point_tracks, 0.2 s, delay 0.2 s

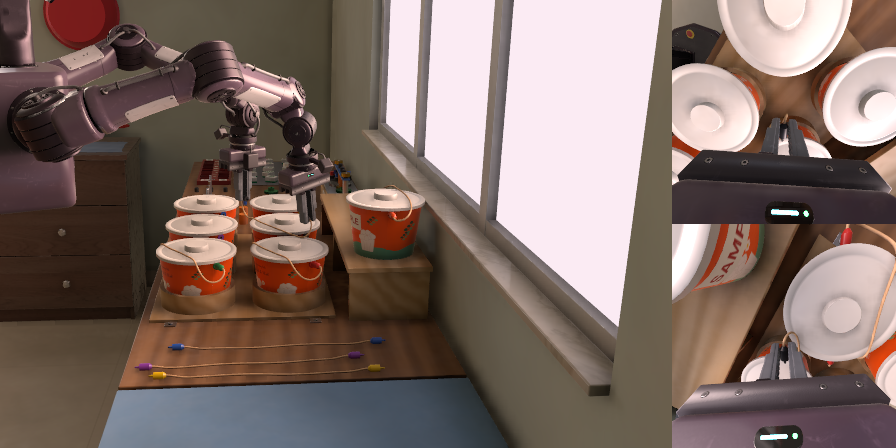R -65 -17 1728, 7 91 40, -74 32 -59, 12. L -235 -73 1913, -3 96 28, 74 -17 65, 12. Base. Camera 644, 2 -96 -28
0: (302.2, 165.9, 1.679)
1: (311.9, 213.5, 1.737)
2: (301.3, 217.8, 1.718)
10: (241.7, 147.2, 1.879)
11: (246.9, 193.3, 1.923)
12: (236.6, 195.0, 1.903)
base: (0.000, 0.000, 0.000)

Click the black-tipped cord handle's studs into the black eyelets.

0: (310.1, 178.8, 1.719)
1: (318.8, 225.0, 1.776)
2: (309.9, 228.9, 1.759)
10: (255.1, 160.7, 1.902)
11: (259.5, 206.0, 1.945)
12: (250.7, 207.7, 1.928)
